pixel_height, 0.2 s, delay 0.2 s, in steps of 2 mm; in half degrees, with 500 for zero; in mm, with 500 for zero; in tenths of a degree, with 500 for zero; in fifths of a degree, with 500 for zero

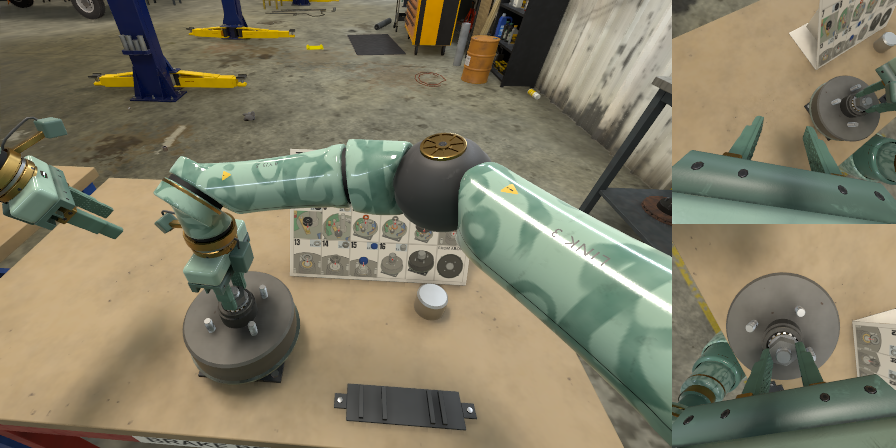R -171 441 314, 1 100 -1, 14 1 99, 32. L -380 345 390, 38 86 33, 64 1 -77, 56. Base. Head -12 42. Camera 1425, 0 67 74, 100 0 0

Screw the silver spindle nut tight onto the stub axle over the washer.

R233292492501589499488 L106219540 B500500500 E500500
